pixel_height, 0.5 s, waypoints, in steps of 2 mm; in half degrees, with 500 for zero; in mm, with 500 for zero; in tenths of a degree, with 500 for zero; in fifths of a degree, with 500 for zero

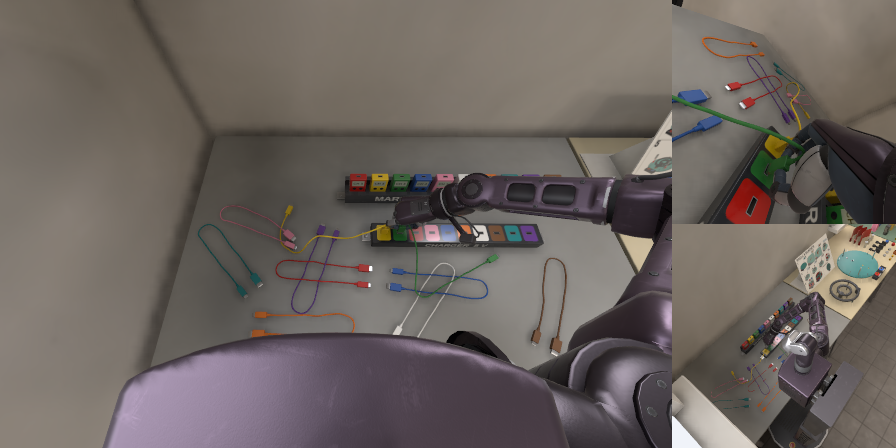R 155 584 288, -8 99 13, -100 -8 2, 5, tips 14 26 91, 15 50 93, 6 37 52, -8 36 47, -19 35 42. Base. Head 0 63. Camera 1431, 0 89 45, 100 0 0

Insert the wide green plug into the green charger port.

R400227422500499500495t504522487i505479485m500500500r500500500l500500500 B500500500 E501500
